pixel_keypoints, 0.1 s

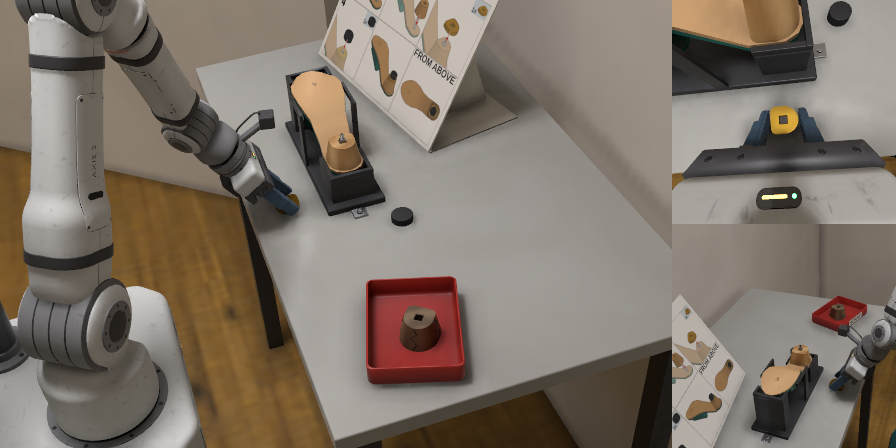R -82 -42 1513, 62 48 62, 27 60 -75, 41. Camera 957, -9 -76 -65

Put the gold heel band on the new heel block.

R401405500449455490451466510
